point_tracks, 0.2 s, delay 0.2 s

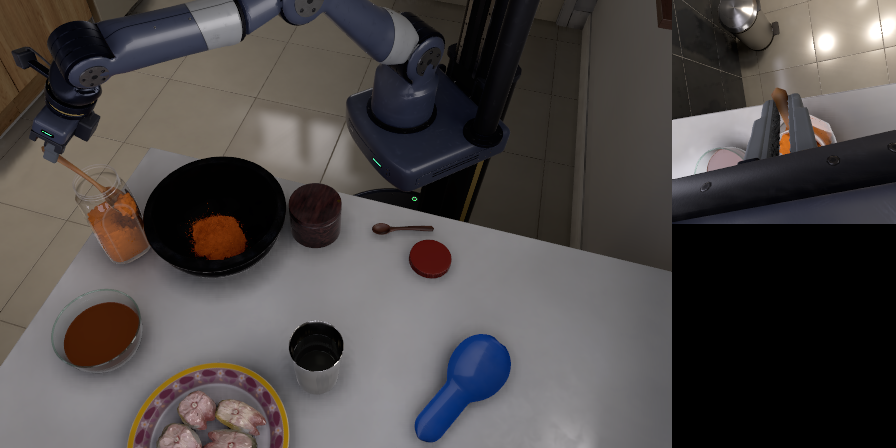R -457 -120 910, -52 48 71, 18 -75 64, 12. Camera 909, 2 -59 -81
0: (67.5, 102.7, 0.825)
1: (49.0, 155.9, 0.899)
2: (58.7, 143.0, 0.920)

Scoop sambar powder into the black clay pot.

0: (51.0, 78.1, 0.831)
1: (45.6, 134.7, 0.914)
2: (54.5, 128.3, 0.927)
